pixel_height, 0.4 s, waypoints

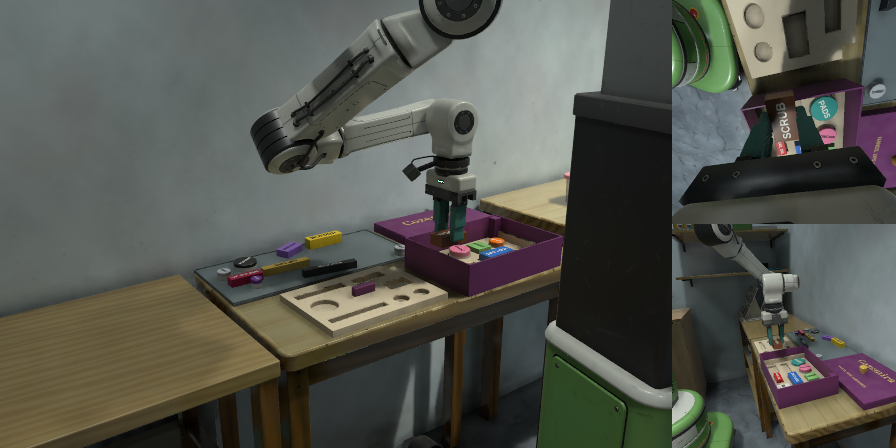R 216 422 1209, 0 100 -1, -54 1 84, 35. Base. Camera 535, -1 31 95, 100 2 0

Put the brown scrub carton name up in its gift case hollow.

R476237101500498500497 B500500500
